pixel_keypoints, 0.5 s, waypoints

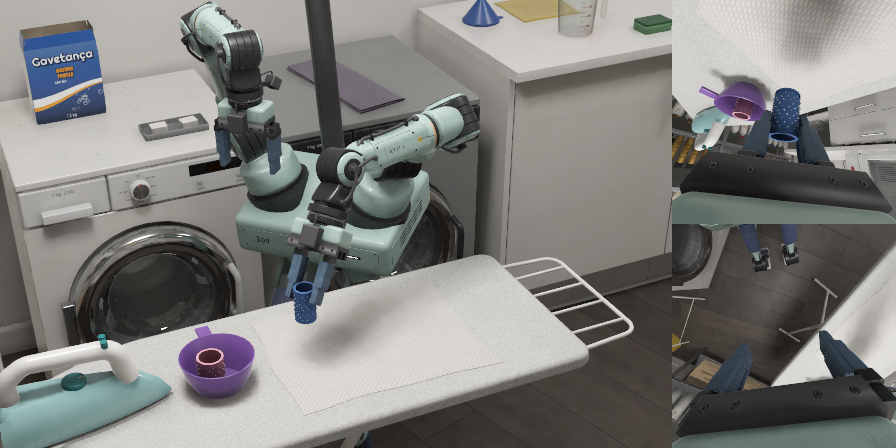R -163 -117 2023, 3 87 49, 92 17 -35, 94. L -53 119 1802, -27 96 -6, 87 22 -44, 37. Camera 2002, -3 -87 -49

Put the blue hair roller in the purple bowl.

R409319500 L402525482397635481371623479
